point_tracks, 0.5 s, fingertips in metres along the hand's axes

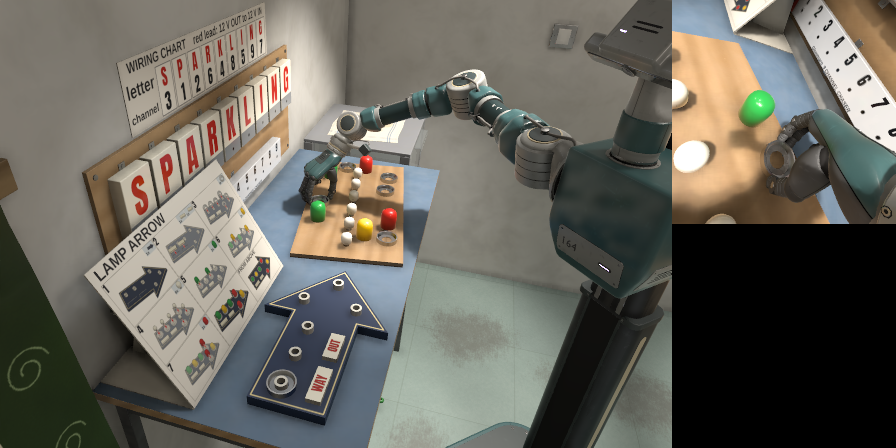R -45 -74 1425, -4 84 54, -87 24 -43, 47, tips 15 16 124, 24 78 125, 6 78 125, -10 40 59, -21 39 54. Base. Camera 758, 3 -83 -55
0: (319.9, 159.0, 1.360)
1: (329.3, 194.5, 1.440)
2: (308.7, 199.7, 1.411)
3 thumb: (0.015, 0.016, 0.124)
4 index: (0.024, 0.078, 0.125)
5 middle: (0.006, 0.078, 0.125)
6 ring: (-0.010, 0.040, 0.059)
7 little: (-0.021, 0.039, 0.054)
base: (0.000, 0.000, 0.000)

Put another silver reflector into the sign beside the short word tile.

0: (318.8, 147.4, 1.281)
1: (326.3, 186.3, 1.358)
2: (309.2, 190.3, 1.335)
3 thumb: (0.016, 0.036, 0.121)
4 index: (0.023, 0.067, 0.123)
5 middle: (0.006, 0.067, 0.123)
6 ring: (-0.011, 0.042, 0.056)
7 little: (-0.021, 0.040, 0.052)
